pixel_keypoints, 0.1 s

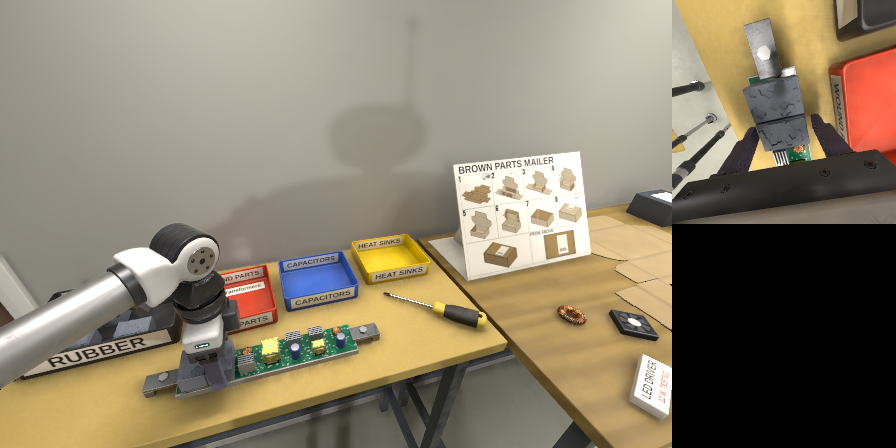R -196 229 499, 0 86 51, -27 -49 83, 73. Base. Camera 1338, 0 -86 -51

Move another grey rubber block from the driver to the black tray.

R368624500383727520386674482
